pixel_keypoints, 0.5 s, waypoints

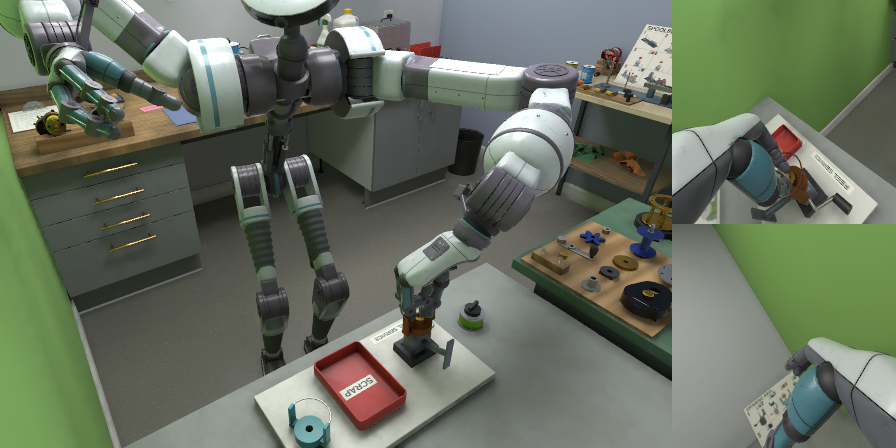R -263 -156 643, 89 46 -1, -20 36 -91, 119, tips 21 -14 152, 30 130 154, 6 130 155. L 153 159 871, 2 84 55, 94 -21 28, 0, tips 18 -43 153, 25 -71 155, 9 -54 85. Base. Camera 735, 0 -84 -54

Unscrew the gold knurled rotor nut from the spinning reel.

R230269498334319499275341498t500500500i500500500m500500500 L588557509584627515579639501t504495499i500504499m500500500 B500500500
